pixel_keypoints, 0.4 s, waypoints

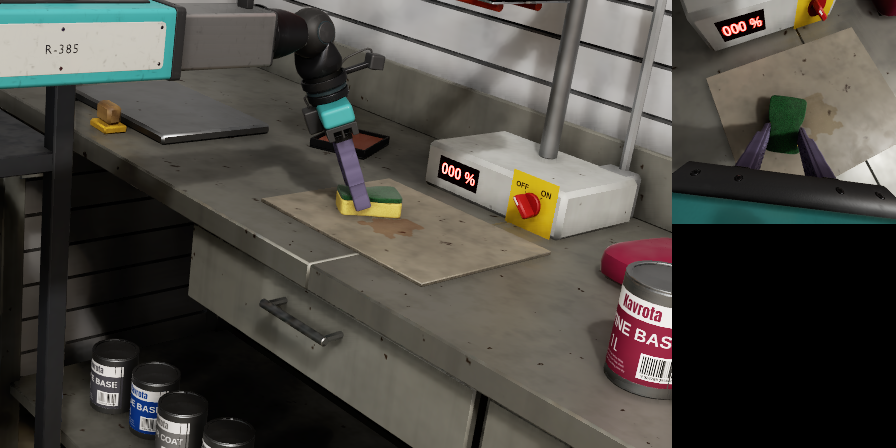R 35 -45 1751, 27 88 39, 16 36 -92, 48. Camera 1464, 12 -93 -34

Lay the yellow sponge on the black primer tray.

R490329508507424506514444509
